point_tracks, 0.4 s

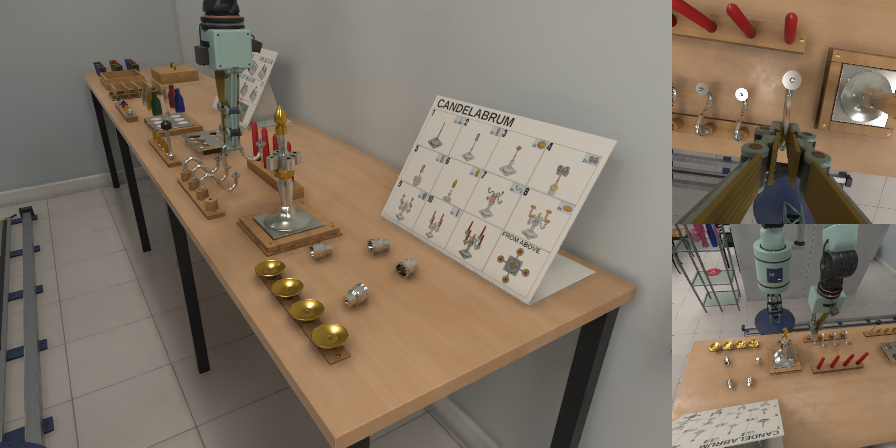R -241 -195 1128, -2 90 43, 50 38 -77, 9. Base. Camera 507, -2 -89 -45
0: (226.5, 85.3, 1.076)
1: (228.3, 137.0, 1.139)
2: (232.6, 140.2, 1.116)
base: (0.000, 0.000, 0.000)

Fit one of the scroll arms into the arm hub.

0: (270.5, 57.9, 1.040)
1: (271.9, 113.2, 1.101)
2: (275.7, 115.1, 1.085)
